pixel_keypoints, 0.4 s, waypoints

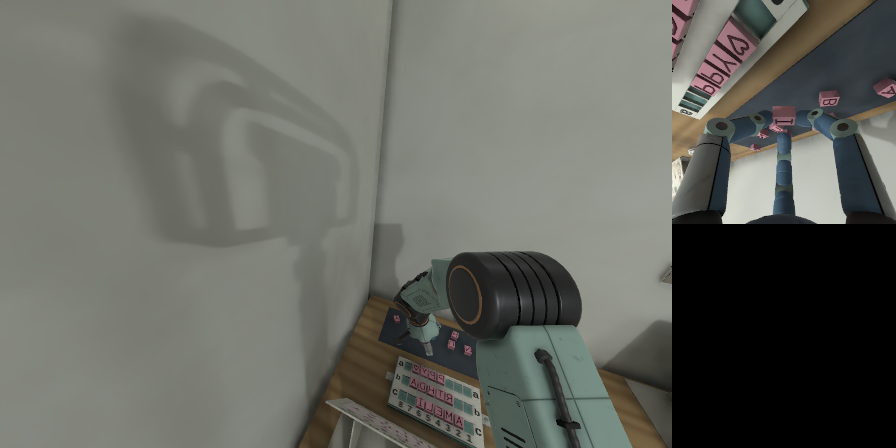R 303 384 742, 40 73 56, 8 -63 77, 25, tips 0 -22 146, 19 12 147, -15 9 145. Base. Camera 742, 0 -90 -44

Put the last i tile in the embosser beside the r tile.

R603683389612733365616718346t500503499i498496498m500500500
